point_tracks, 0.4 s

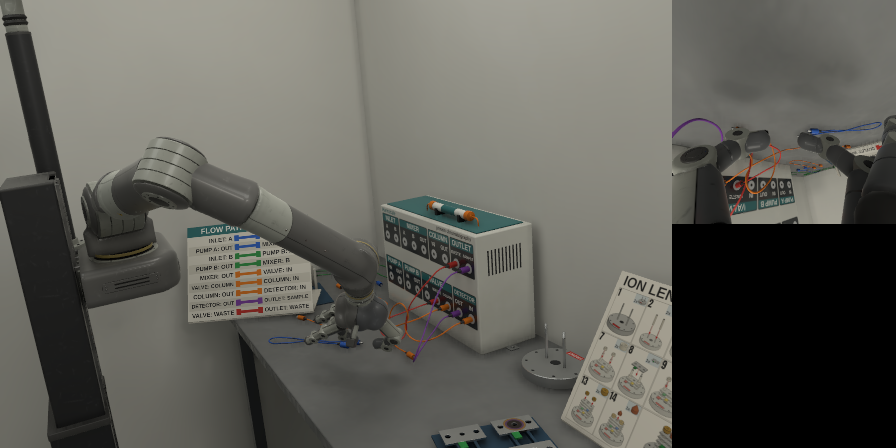R 67 270 1406, 10 69 71, -95 -15 28, 33, tips 0 -29 158, 30 125 157, 0 27 160, -30 123 159. Base. Camera 689, -11 -96 -25
0: (361.0, 310.8, 1.320)
1: (376.0, 344.6, 1.398)
2: (353.7, 339.9, 1.413)
3: (0.000, -0.029, 0.158)
4: (0.030, 0.125, 0.157)
5: (0.000, 0.027, 0.160)
6: (-0.030, 0.123, 0.159)
base: (0.000, 0.000, 0.000)

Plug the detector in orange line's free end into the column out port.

0: (369.3, 312.9, 1.343)
1: (383.8, 348.1, 1.417)
2: (361.2, 343.8, 1.432)
6: (-0.030, 0.125, 0.156)
base: (0.000, 0.000, 0.001)
